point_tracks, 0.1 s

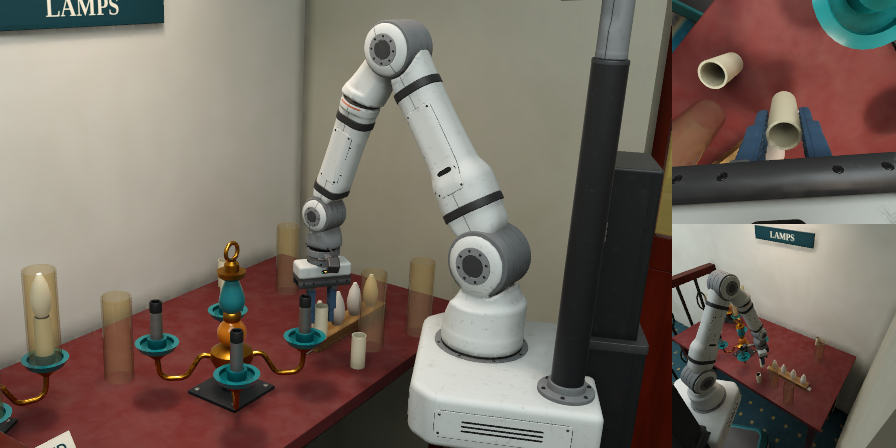R -32 190 1727, -4 95 30, -94 7 -33, 30. Camera 809, 4 -95 -30
0: (321.4, 260.4, 1.691)
1: (330.9, 313.4, 1.735)
2: (308.1, 315.8, 1.719)

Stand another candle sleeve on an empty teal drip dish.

0: (321.4, 239.2, 1.670)
1: (329.8, 293.6, 1.713)
2: (309.1, 295.6, 1.698)
